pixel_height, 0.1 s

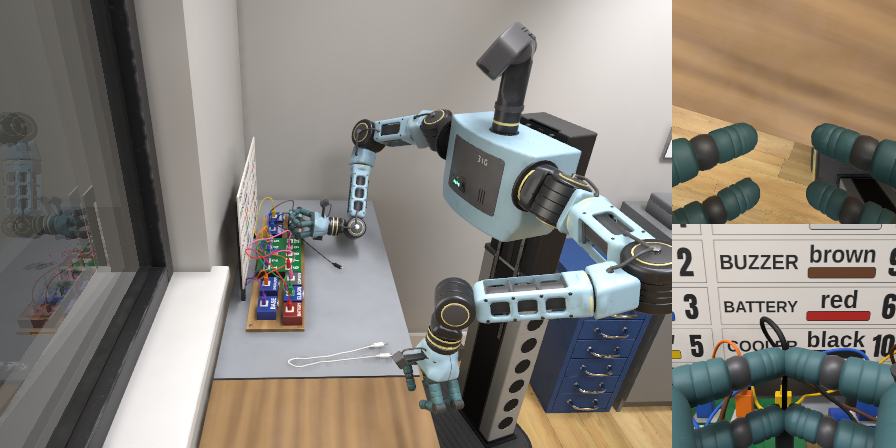R -130 741 1353, -99 -11 -6, -6 -1 100, 0, tips 19 -5 109, 19 6 109, -19 6 108, -19 -6 107. L 191 719 640, -11 99 -4, -36 0 93, 27, tips 19 22 109, 19 -21 109, -19 -22 109, -19 21 109. Base. Camera 854, 2 48 88, 100 -4 0

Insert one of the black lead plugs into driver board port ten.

R285221111500499501500t500507495i500490492m500494495r500506495 L423399135500500500501t500501500i500500500m500499500r500500500 B500500500
